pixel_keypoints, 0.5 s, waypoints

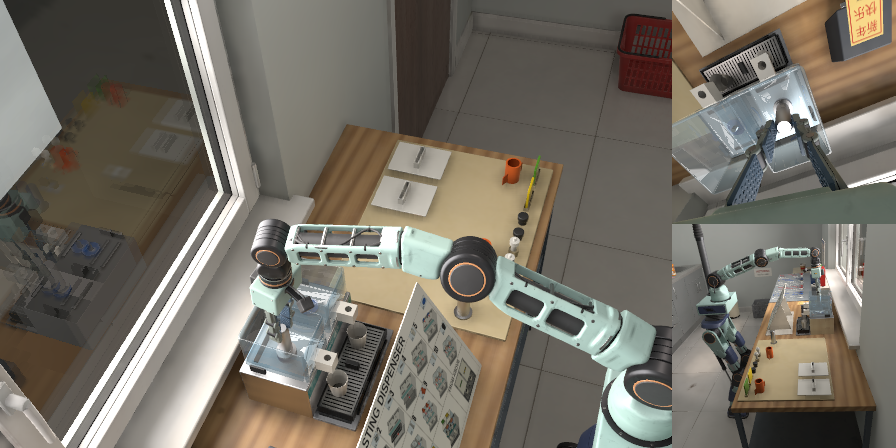R -114 212 1625, 0 63 77, -48 68 -55, 29. Base. Camera 1583, -8 -66 -75

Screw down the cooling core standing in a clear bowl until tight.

R441601501455650493434651508 B500500500
